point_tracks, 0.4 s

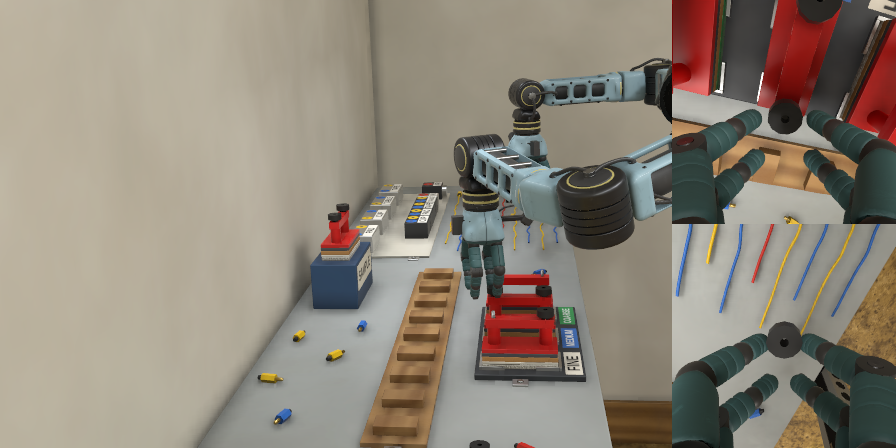R 431 -71 2119, 6 97 24, 98 -11 19, 22, tips 19 -19 131, 19 20 131, -19 13 129, -19 -13 130. L 247 103 1583, 6 97 23, 4 23 -97, 34, tips 18 25 131, 19 -25 131, -19 -24 131, -19 25 131. Base. Camera 596, -6 -97 -24
0: (526.1, 138.6, 2.090)
1: (518.0, 192.5, 2.115)
2: (535.4, 190.5, 2.123)
3: (0.019, -0.019, 0.131)
4: (0.019, 0.020, 0.131)
5: (-0.019, 0.013, 0.129)
6: (-0.019, -0.013, 0.130)
10: (480.2, 214.7, 1.555)
11: (485.2, 289.0, 1.557)
12: (479.0, 279.6, 1.609)
13: (0.018, 0.025, 0.131)
14: (0.019, -0.025, 0.131)
15: (-0.019, -0.024, 0.131)
16: (-0.019, 0.025, 0.131)
base: (0.000, 0.000, 0.000)

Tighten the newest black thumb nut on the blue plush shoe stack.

0: (526.0, 138.7, 2.090)
1: (521.2, 192.1, 2.116)
2: (532.1, 190.9, 2.121)
3: (0.019, -0.014, 0.130)
4: (0.019, 0.013, 0.129)
10: (480.0, 214.7, 1.555)
11: (484.5, 288.1, 1.561)
12: (479.5, 280.4, 1.604)
13: (0.018, 0.020, 0.131)
14: (0.019, -0.020, 0.131)
15: (-0.019, -0.020, 0.131)
16: (-0.019, 0.021, 0.131)
